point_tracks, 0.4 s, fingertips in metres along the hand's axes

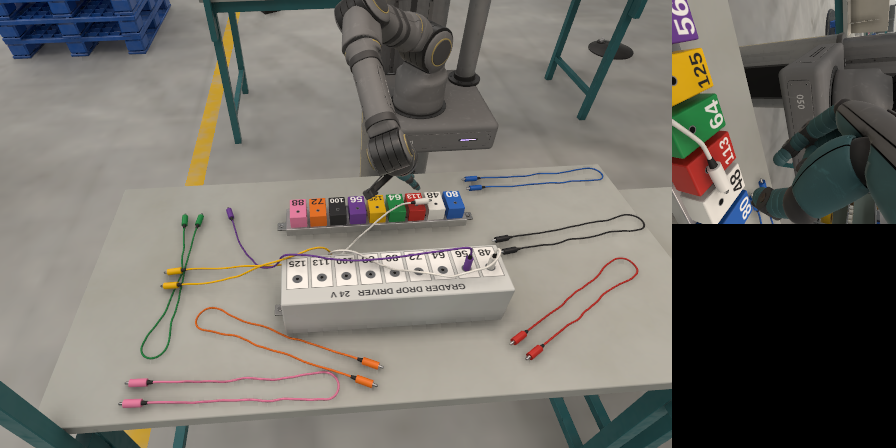R 166 -93 936, 56 51 66, -18 -70 69, 13, tips 13 21 104, 13 57 105, 5 37 63. Base. Camera 748, -1 -69 -72
0: (385.5, 144.3, 0.857)
1: (415.0, 184.4, 0.925)
2: (410.2, 174.5, 0.948)
3 thumb: (0.013, 0.021, 0.104)
4 index: (0.013, 0.057, 0.105)
5 middle: (0.005, 0.037, 0.063)
base: (0.000, 0.000, 0.000)

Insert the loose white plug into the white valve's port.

0: (382.4, 150.1, 0.871)
1: (412.3, 188.1, 0.939)
2: (408.0, 177.8, 0.962)
